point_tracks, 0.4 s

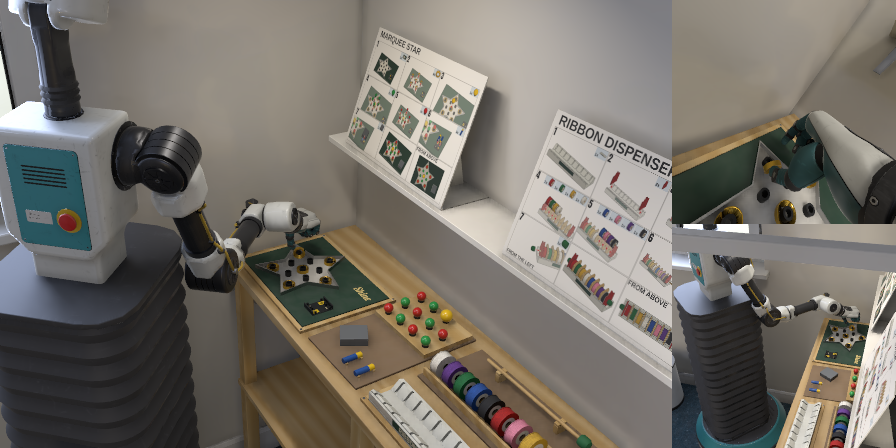R -102 41 2142, -3 67 74, 48 -64 60, 24, tips 15 20 124, 15 73 125, 6 44 74, -10 40 66, -21 39 60. Base. Camera 1160, 1 -87 -49
0: (297.2, 207.8, 2.053)
1: (293.2, 243.4, 2.129)
2: (301.4, 232.9, 2.155)
3: (0.015, 0.020, 0.124)
4: (0.015, 0.073, 0.125)
5: (0.006, 0.044, 0.074)
6: (-0.010, 0.040, 0.066)
7: (-0.021, 0.039, 0.060)
base: (0.000, 0.000, 0.000)

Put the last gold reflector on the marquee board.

0: (297.6, 216.6, 2.035)
1: (290.3, 242.8, 2.132)
2: (304.0, 235.3, 2.145)
3: (0.016, 0.020, 0.124)
6: (-0.010, 0.040, 0.065)
7: (-0.022, 0.040, 0.059)
